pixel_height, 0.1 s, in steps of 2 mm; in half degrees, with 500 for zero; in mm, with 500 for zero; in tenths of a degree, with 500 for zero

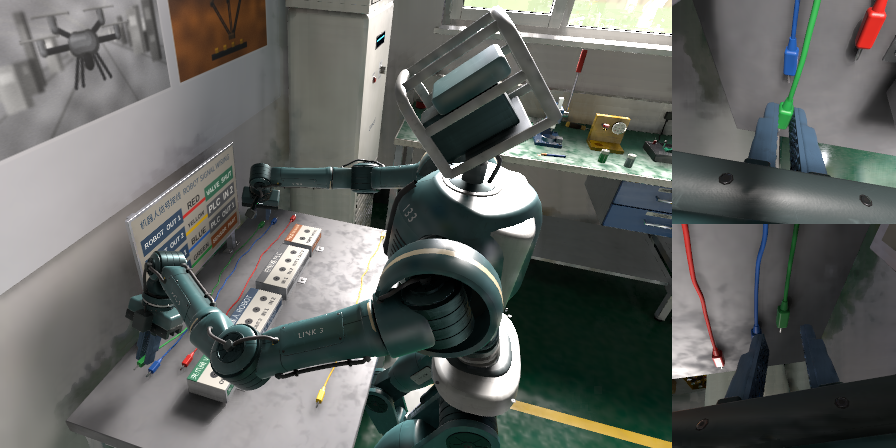R -210 761 1197, -10 90 43, -99 -10 -2, 31. L -371 757 614, -26 90 -34, 89 8 -45, 12. Base. Camera 1624, 2 55 84, 100 -5 0

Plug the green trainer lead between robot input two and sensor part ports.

R260219417501500501500 L145354433500500500489 B500500500
